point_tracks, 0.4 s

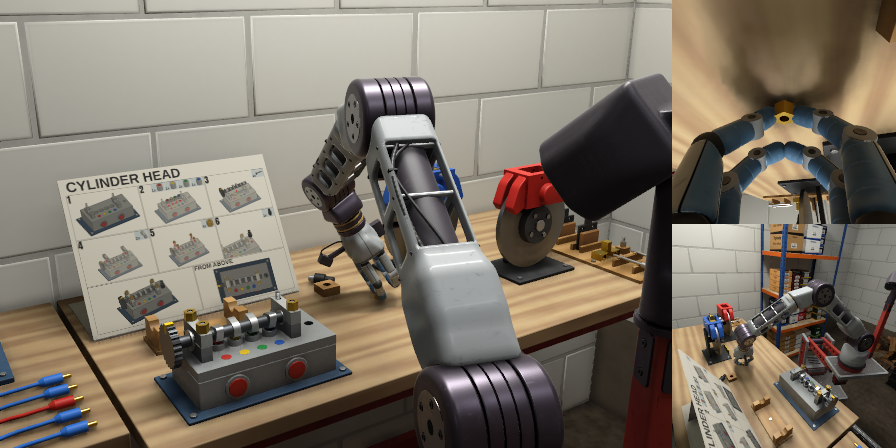R 100 126 1455, 46 79 41, -31 -29 91, 12, tips 18 -13 146, 18 15 146, -18 6 143, -18 -6 142. Base. Camera 591, -1 -95 -30
0: (358.5, 238.8, 1.407)
1: (387.8, 288.4, 1.441)
2: (382.0, 282.6, 1.470)
3: (0.018, -0.013, 0.146)
4: (0.018, 0.015, 0.146)
5: (-0.018, 0.006, 0.143)
6: (-0.018, -0.006, 0.142)
base: (0.000, 0.000, 0.000)

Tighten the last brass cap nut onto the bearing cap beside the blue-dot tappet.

0: (361.4, 194.6, 1.364)
1: (387.0, 242.5, 1.421)
2: (380.5, 239.8, 1.437)
3: (0.018, -0.010, 0.145)
4: (0.018, 0.010, 0.145)
5: (-0.018, 0.010, 0.145)
6: (-0.018, -0.009, 0.145)
